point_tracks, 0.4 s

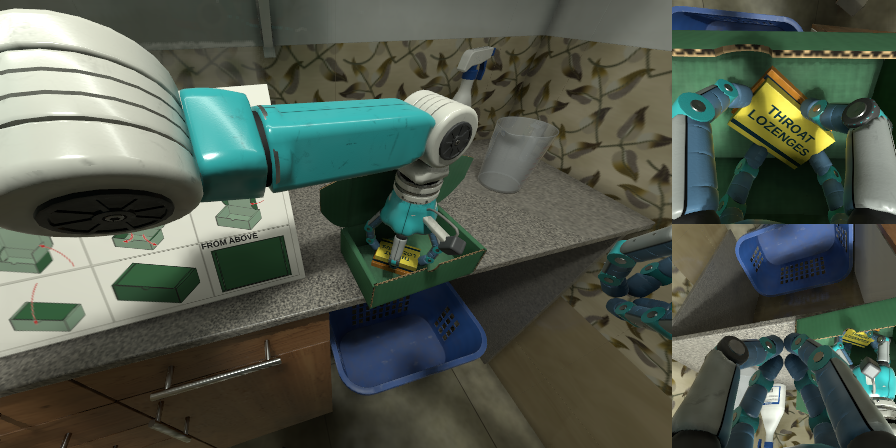R 243 59 204, 8 41 91, -69 -63 35, 7, tips 0 -10 123, 10 0 127, 0 10 123, -10 0 123. L 107 47 433, -1 73 69, -41 62 -66, 40, tips 0 26 123, 39 0 123, 0 -28 123, -39 0 123. Base. Head 12 42. Camera 357, 0 -74 -67
0: (951.3, 248.6, 0.095)
1: (653.8, 308.3, 0.200)
2: (617.2, 284.0, 0.209)
3: (0.000, -0.010, 0.123)
4: (0.010, 0.000, 0.127)
5: (0.000, 0.010, 0.123)
6: (-0.010, 0.000, 0.123)
10: (413.0, 194.4, 0.350)
11: (393.1, 263.3, 0.413)
12: (401.6, 238.9, 0.453)
13: (0.000, 0.026, 0.123)
14: (0.039, 0.000, 0.123)
15: (0.000, -0.028, 0.123)
16: (-0.039, 0.000, 0.123)
base: (0.000, 0.000, 0.000)
head: (0.211, 0.733)

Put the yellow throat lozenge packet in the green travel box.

0: (952.2, 248.9, 0.095)
1: (654.2, 308.5, 0.199)
2: (617.2, 284.0, 0.209)
3: (0.000, -0.011, 0.123)
4: (0.009, 0.000, 0.127)
10: (411.2, 200.5, 0.357)
11: (392.9, 264.1, 0.424)
12: (399.3, 245.7, 0.454)
13: (0.000, 0.016, 0.119)
14: (0.023, -0.001, 0.120)
15: (0.000, -0.010, 0.116)
16: (-0.022, -0.001, 0.119)
